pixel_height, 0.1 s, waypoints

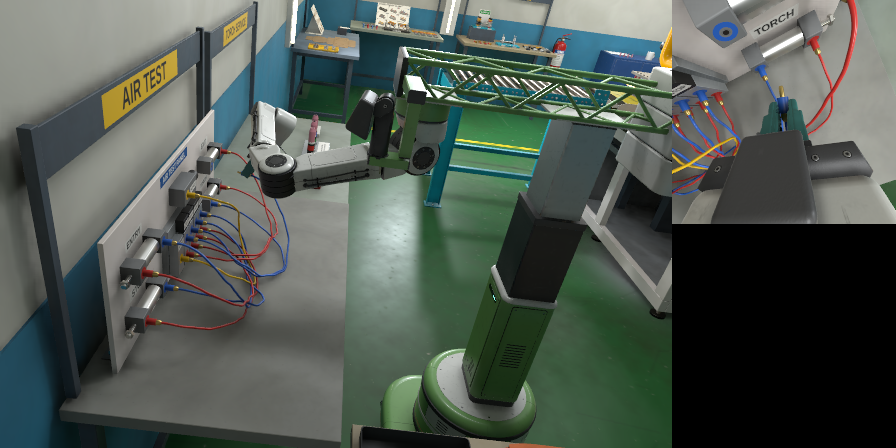R -208 726 1596, -47 87 16, 31 -1 95, 14. Base. Camera 953, 6 49 87, 99 -12 0

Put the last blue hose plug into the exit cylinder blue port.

R233167241500475500486 B500500500
